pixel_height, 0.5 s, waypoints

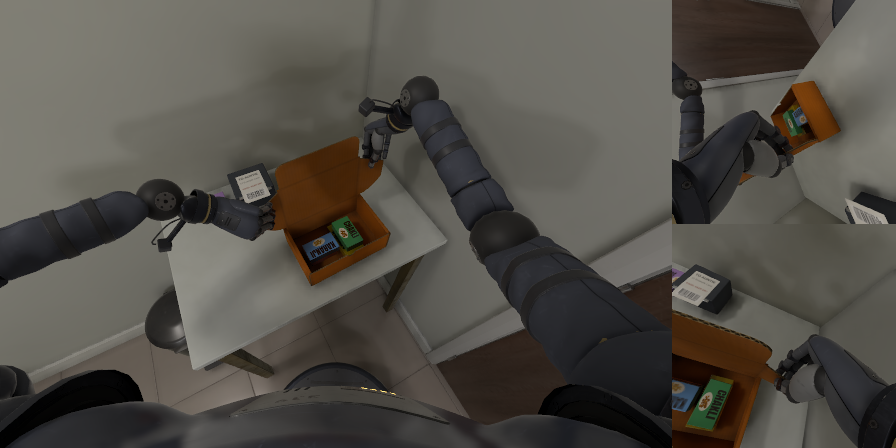R 90 534 537, -12 95 -30, -34 24 91, 0, tips 15 39 124, 21 53 125, 4 53 124, -13 51 122, -28 50 109. L -175 555 373, 27 66 69, -81 -23 54, 0, tips 15 -39 124, 20 -53 125, 4 -53 125, -13 -52 122, -28 -50 109. Base. Head 2 57. Camera 739, 0 84 54, 100 0 0

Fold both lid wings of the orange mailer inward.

R370165205501547501500t502519492i499489496m500496498r501496498l500500500 L269222183500453500500t502479491i500510495m501506497r501503499l500501500 B500500500
